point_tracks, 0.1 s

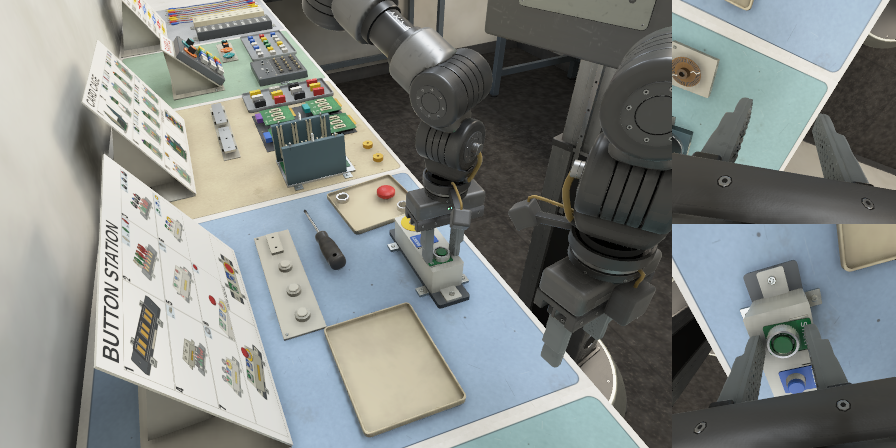R 174 44 795, 8 78 63, -96 23 -17, 37. L 261 127 525, 8 78 63, 87 -36 34, 56. Base. Camera 617, -8 -78 -62
0: (444.8, 190.3, 0.720)
1: (455.9, 245.4, 0.799)
2: (423.9, 253.7, 0.790)
10: (603.1, 258.9, 0.450)
11: (597.2, 323.7, 0.538)
12: (548.3, 354.5, 0.512)
base: (0.000, 0.000, 0.000)

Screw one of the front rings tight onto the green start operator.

0: (445.0, 189.7, 0.720)
1: (449.6, 240.0, 0.810)
2: (430.1, 258.4, 0.779)
10: (602.8, 258.7, 0.450)
11: (596.9, 323.6, 0.538)
12: (548.0, 354.4, 0.512)
